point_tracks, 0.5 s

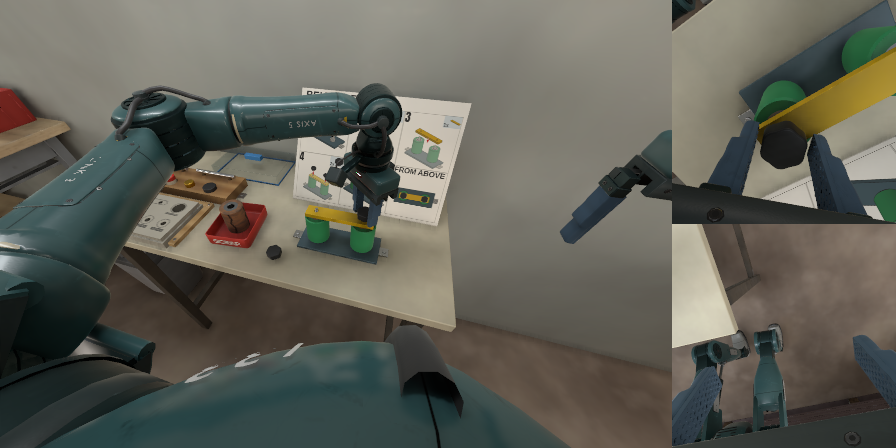R 351 21 277, 0 70 71, 96 20 -19, 110. L 62 -23 497, 1 69 72, -50 -62 60, 42. Base. Head 16 46. Camera 462, 0 -69 -72
0: (763.1, 146.4, 0.192)
1: (567.6, 229.8, 0.290)
2: (699.8, 253.0, 0.265)
10: (369.8, 162.7, 0.410)
11: (356.0, 203.9, 0.515)
12: (372.8, 221.3, 0.478)
base: (0.000, 0.000, 0.000)
head: (0.278, 0.804)

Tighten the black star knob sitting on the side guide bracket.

0: (763.2, 146.1, 0.192)
1: (567.5, 229.6, 0.290)
2: (699.8, 252.8, 0.265)
10: (369.9, 162.5, 0.411)
11: (350.1, 208.8, 0.505)
12: (378.3, 215.8, 0.489)
head: (0.276, 0.803)
